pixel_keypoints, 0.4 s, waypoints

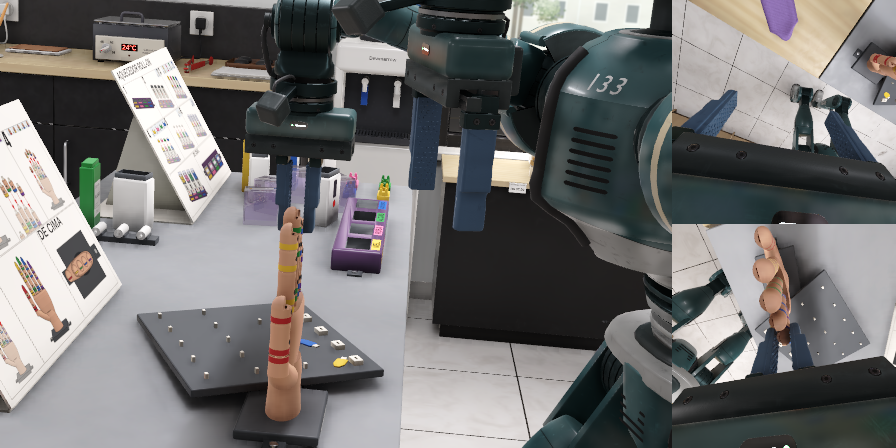R -42 -5 1118, -6 96 27, -99 -8 8, 16. L 82 -24 787, -7 96 27, -19 -27 94, 110. Base. Camera 512, 7 -96 -27

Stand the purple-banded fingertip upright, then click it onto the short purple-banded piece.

R466345503469510503451508502 L622212500 B500500500
